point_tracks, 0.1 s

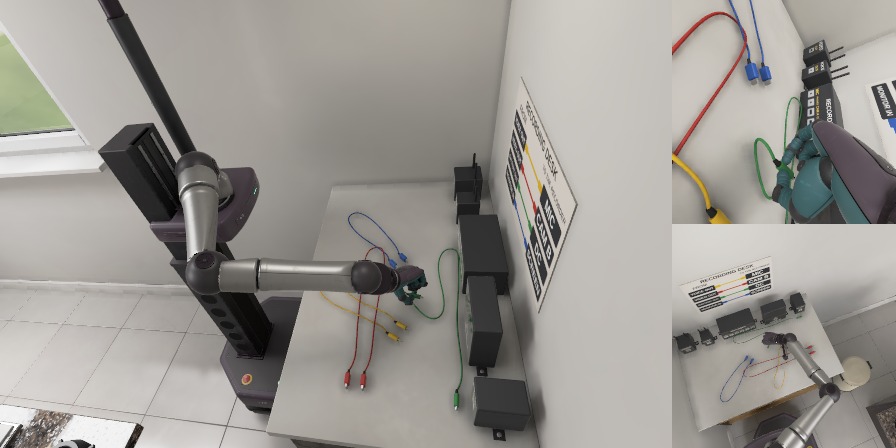R 217 198 1004, 53 73 43, 47 -67 58, 1, tips 17 34 106, 18 56 108, 7 45 62, -10 44 55, -22 42 50. Base. Camera 911, -18 -71 -68
0: (394.4, 265.6, 0.953)
1: (413.4, 298.8, 0.997)
2: (416.1, 292.6, 1.010)
3: (0.017, 0.034, 0.106)
4: (0.018, 0.056, 0.108)
5: (0.007, 0.045, 0.062)
6: (-0.010, 0.044, 0.055)
7: (-0.022, 0.042, 0.050)
base: (0.000, 0.000, 0.000)

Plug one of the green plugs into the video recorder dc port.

0: (397.4, 272.2, 0.985)
1: (416.2, 303.2, 1.031)
2: (418.1, 297.5, 1.044)
3: (0.018, 0.042, 0.102)
4: (0.020, 0.048, 0.103)
6: (-0.010, 0.043, 0.056)
